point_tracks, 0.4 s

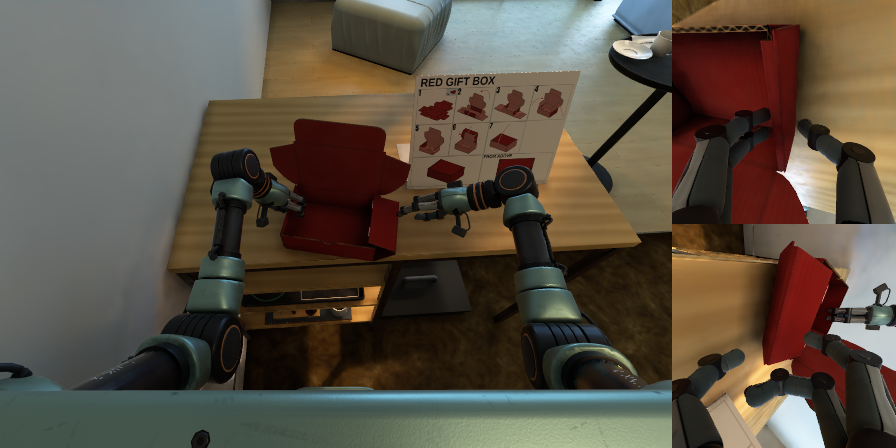R 177 -30 755, -79 18 59, -62 -24 -75, 36, tips 0 -50 134, 12 30 146, -12 -22 98. L -118 -38 800, 31 29 91, -94 -7 34, 30, tips 0 24 145, 12 -23 147, -12 -23 146. Base. Head 0 57. Camera 1532, 0 -54 -84
0: (457.2, 200.1, 0.684)
1: (412.2, 213.9, 0.776)
2: (402.0, 207.8, 0.734)
3: (0.000, -0.050, 0.134)
4: (0.012, 0.030, 0.146)
5: (-0.012, -0.022, 0.098)
10: (266.0, 190.7, 0.691)
11: (281.2, 207.9, 0.809)
12: (298.2, 208.9, 0.792)
13: (0.000, 0.024, 0.145)
14: (0.012, -0.023, 0.147)
15: (-0.012, -0.023, 0.146)
base: (0.000, 0.000, 0.000)
head: (-0.002, 0.999)

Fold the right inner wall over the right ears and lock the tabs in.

0: (457.2, 200.1, 0.684)
1: (412.2, 214.0, 0.776)
2: (402.0, 207.8, 0.734)
5: (-0.012, -0.021, 0.098)
10: (266.9, 193.5, 0.699)
11: (281.7, 209.9, 0.817)
12: (298.7, 211.0, 0.799)
base: (0.000, 0.000, -0.001)
